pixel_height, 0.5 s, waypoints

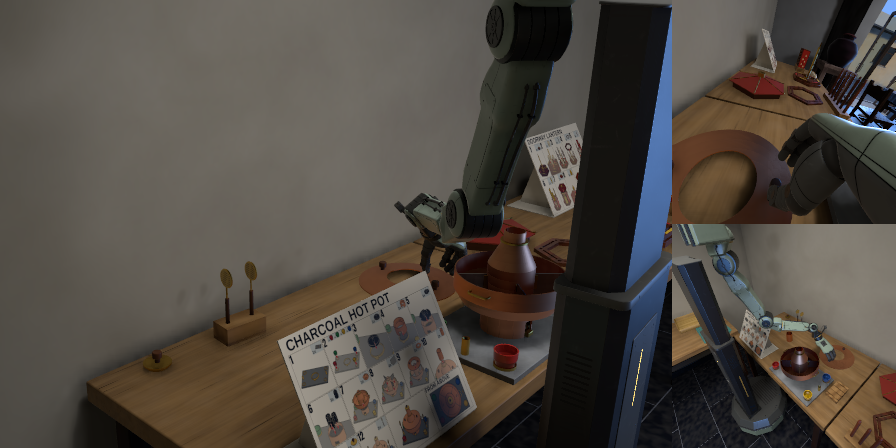R 291 791 1890, -13 95 28, 85 -4 52, 42, tips 20 25 149, 27 86 150, 5 87 150, -16 87 146. Base. Camera 872, 1 34 94, 100 -2 0

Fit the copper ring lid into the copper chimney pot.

R435271063501500501494t500505500i500497500m500496500r500496500 B500500500
